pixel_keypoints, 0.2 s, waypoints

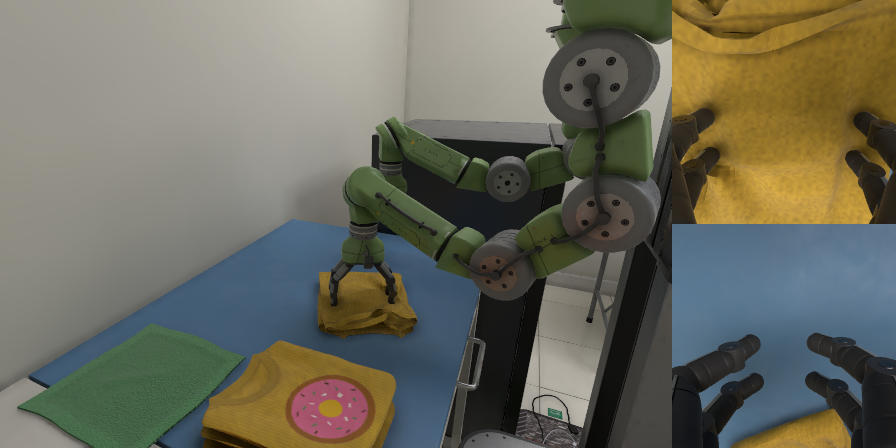R 149 1 1118, 1 94 35, 90 14 -40, 37, tips 19 -26 146, 18 27 147, -18 26 147, -18 -26 147. L 59 163 894, 1 94 35, -100 2 -5, 112, tips 19 64 146, 18 -64 146, -18 -64 147, -18 63 147. Base. Camera 488, -1 -94 -35

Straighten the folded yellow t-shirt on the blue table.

R552438500541497500560501500t500499500i500500500m500501500r500499500 L531539491500616480558606502t500500500i500499500m500500500r500500499 B500500500
